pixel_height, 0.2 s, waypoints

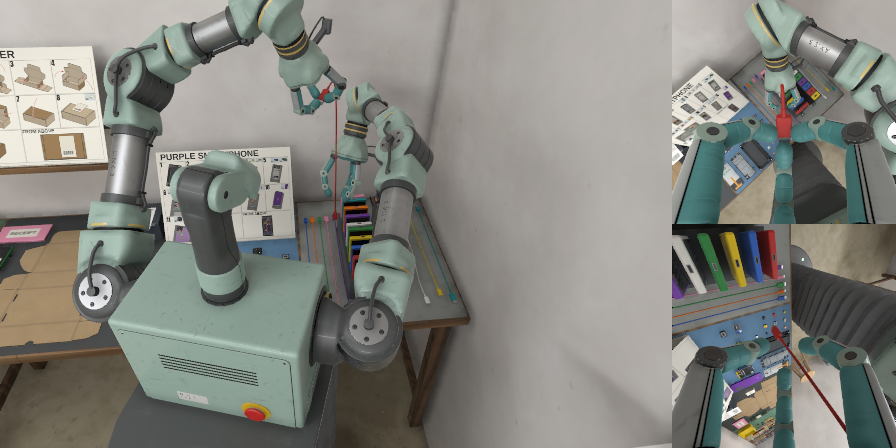R 22 681 904, -22 87 -45, -44 -50 -74, 38, tips 0 -27 146, 23 14 147, -23 14 147. L -24 397 837, 30 87 40, 95 -25 -17, 13, tips 0 17 133, 14 -8 133, -10 -6 130. Base. Camera 1002, 1 66 75, 100 -2 0

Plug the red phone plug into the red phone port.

R338197310500501500490t500504500i495497500m505497500 L320101605500500500487t500497498i497505497m500500500 B500500500
